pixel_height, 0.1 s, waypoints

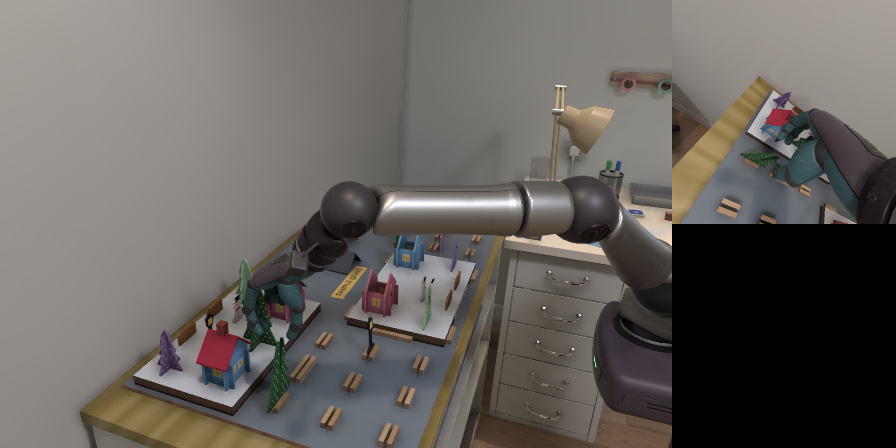R -94 471 697, 0 100 0, -92 0 39, 37, tips 15 21 124, 24 73 125, 6 73 126, -10 40 66, -21 39 60. Base. Camera 631, 0 39 92, 100 0 0

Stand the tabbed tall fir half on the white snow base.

R275330156500500500498t500502501i500498500m500497500r500500500l499500500 B500500500
